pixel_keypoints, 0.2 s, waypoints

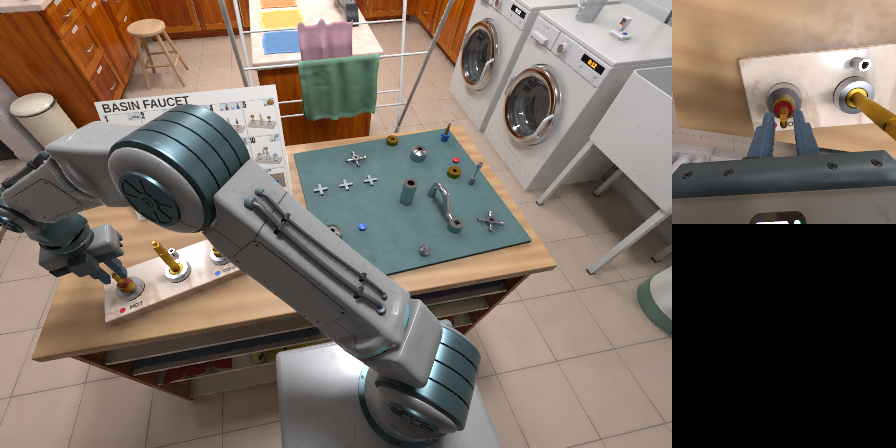R -455 104 640, -1 60 80, 90 -34 26, 21. Base. Camera 682, 0 -59 -80

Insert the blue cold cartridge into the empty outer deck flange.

R227506445257566453280555454 B500500500
